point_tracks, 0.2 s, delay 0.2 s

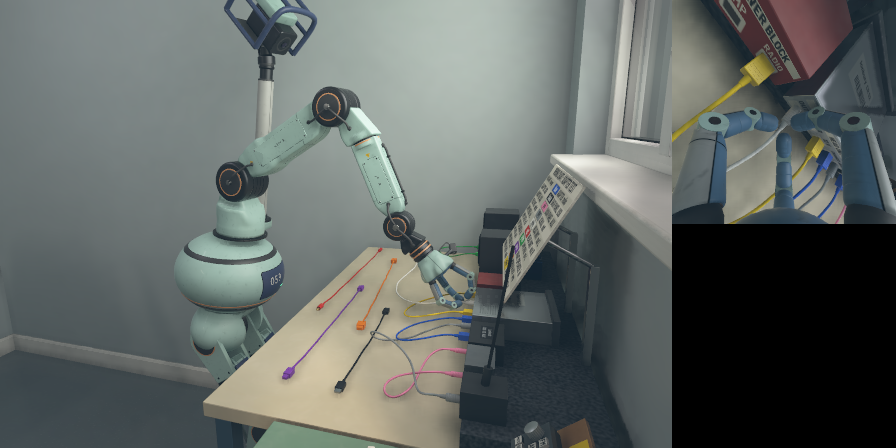R 322 196 1151, 63 77 -11, -1 -13 -99, 16, tips 0 -16 133, 15 8 133, -14 8 133. Base. Camera 487, -3 -98 -21
0: (431.8, 263.8, 1.164)
1: (461.2, 300.6, 1.169)
2: (465.1, 301.1, 1.132)
3: (0.000, -0.016, 0.133)
4: (0.015, 0.008, 0.133)
5: (-0.014, 0.008, 0.133)
base: (0.000, 0.000, 0.000)

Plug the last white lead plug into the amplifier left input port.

0: (420.0, 249.8, 1.166)
1: (449.1, 286.3, 1.174)
2: (453.0, 286.5, 1.139)
3: (0.000, -0.015, 0.133)
4: (0.014, 0.008, 0.133)
5: (-0.013, 0.008, 0.133)
